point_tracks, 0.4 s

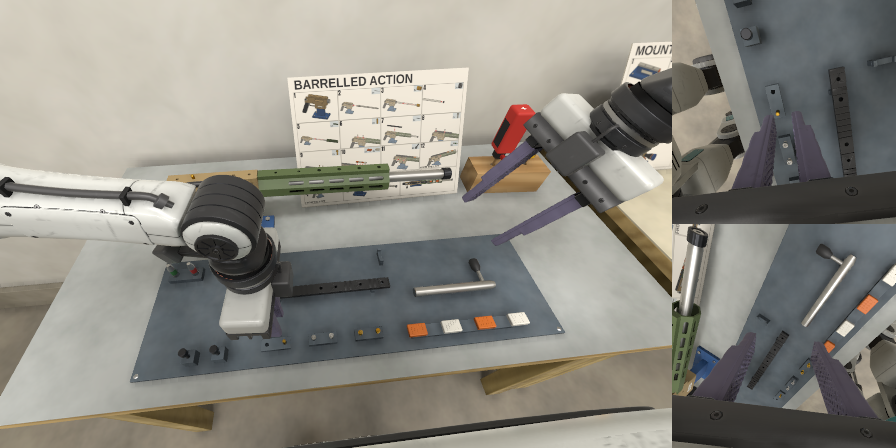R 229 -13 426, -36 49 80, 41 85 -33, 66. L -100 157 456, 0 63 78, -3 -78 63, 20. Base. Head -6 51. Camera 1345, 0 -63 -78
0: (567.4, 162.3, 0.331)
1: (470.4, 191.5, 0.441)
2: (504.3, 239.4, 0.412)
10: (257.5, 286.5, 0.363)
11: (274.3, 308.3, 0.469)
12: (271.7, 332.8, 0.444)
base: (0.000, 0.000, 0.000)
head: (-0.103, 0.888)

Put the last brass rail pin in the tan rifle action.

0: (567.4, 162.2, 0.331)
1: (470.4, 191.4, 0.441)
2: (504.3, 239.3, 0.412)
10: (265.1, 301.5, 0.374)
11: (279.2, 319.6, 0.480)
12: (278.7, 344.0, 0.455)
